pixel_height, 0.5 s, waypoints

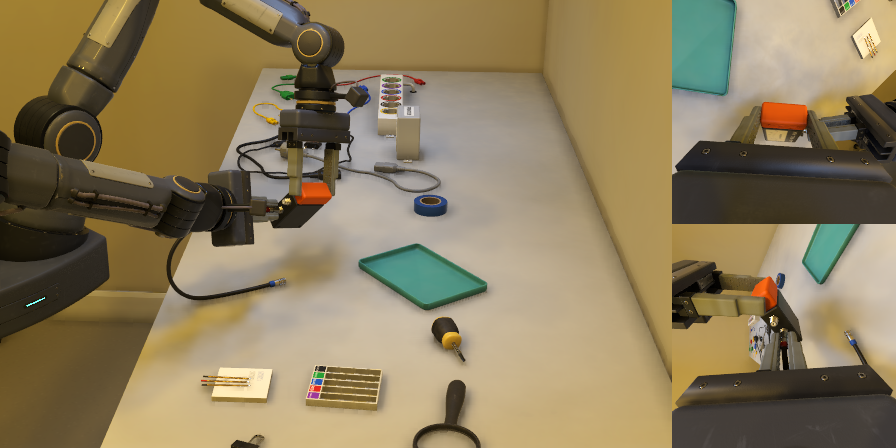R -104 674 1580, 54 35 77, 7 89 -45, 10. L -36 645 1599, -4 94 -35, -74 -26 -62, 59. Camera 809, 0 40 91, 100 0 0

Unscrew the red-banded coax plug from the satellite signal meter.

R268208136404467419490 L311187165500500500490
